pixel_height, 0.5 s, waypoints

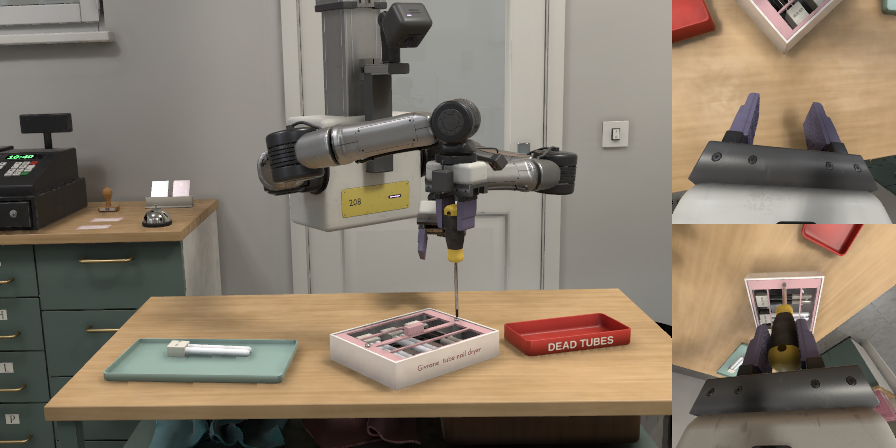R 200 270 1354, 0 100 0, 70 0 -71, 31. L 194 370 1553, -19 76 -62, -96 -1 28, 56. Base. Camera 496, -1 19 98, 100 3 0

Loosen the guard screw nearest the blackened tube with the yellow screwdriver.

R455220226500622500490 L438250126 B500500500
